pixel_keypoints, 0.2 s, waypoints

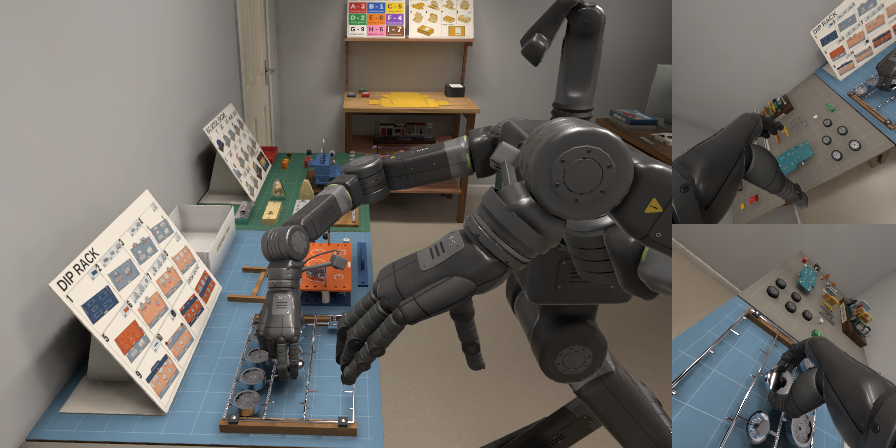R -84 259 967, 0 91 41, -3 41 -91, 38, tips 17 19 124, 23 73 125, 6 71 125, -10 43 56, -22 42 51. L 72 125 490, 0 91 42, 100 2 -3, 96, tips 15 12 123, 21 -106 124, 4 -106 125, -13 -107 122, -28 -104 102. Base. Camera 687, 0 -91 -42

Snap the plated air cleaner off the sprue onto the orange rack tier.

R453602510457672502454694517t499514497i499491498m500494498r500499500l500500500 L585527500 B500500500
